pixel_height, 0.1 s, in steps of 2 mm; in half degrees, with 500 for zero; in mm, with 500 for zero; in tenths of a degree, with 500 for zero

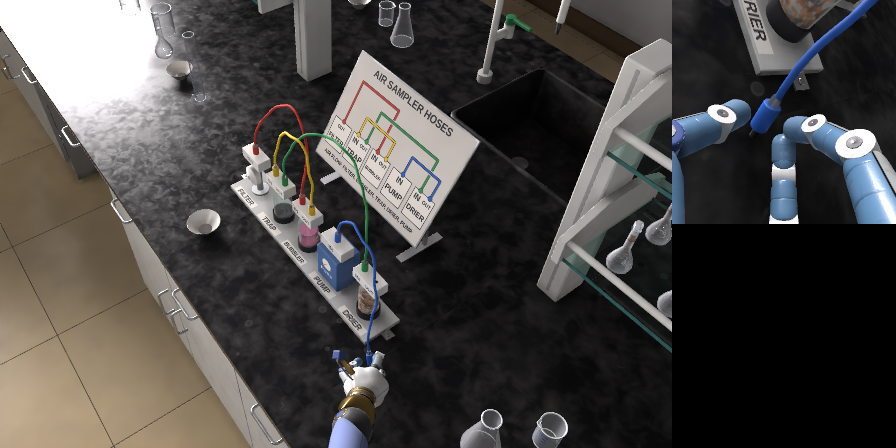R 83 1285 713, 21 52 82, 97 -22 -11, 19, tips 0 -35 147, 7 4 146, -8 4 147. Base. Camera 2152, 0 76 66, 100 0 0

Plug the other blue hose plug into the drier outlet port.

R374359430500500500499t500500500i500500501m501500500 B500500500
